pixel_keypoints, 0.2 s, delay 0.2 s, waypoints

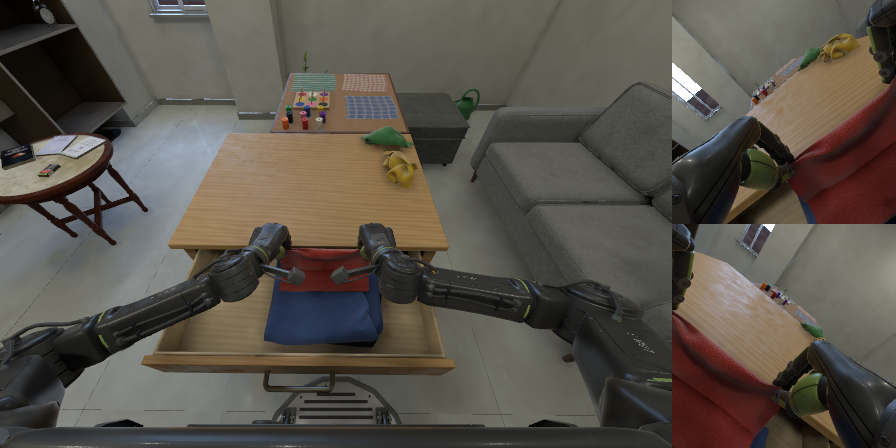R 71 61 642, -7 32 94, -10 -94 31, 1, tips 16 35 125, 22 51 126, 5 52 127, -12 47 122, -27 49 109. L -131 63 642, 8 34 94, -14 93 -33, 2, tips 15 -37 125, 21 -53 126, 4 -56 126, -13 -47 121, -28 -49 109. Base. Head 0 50. Camera 1334, 0 -64 -77

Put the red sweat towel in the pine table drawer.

R536517527526535529525527524t503537481i496477489m500488493r500501500l500501500 L435517528450536530451528524t505463480i499521490m501512493r500500501l500499500 B500499500 E499500
